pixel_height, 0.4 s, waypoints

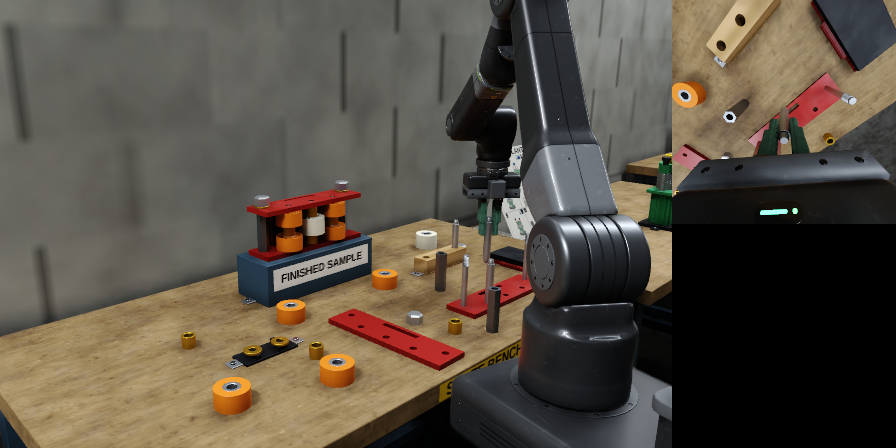R 324 368 1290, -1 100 0, 100 1 8, 15. Base. Camera 504, 0 26 96, 100 1 0

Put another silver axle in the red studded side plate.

R507247112500501499485
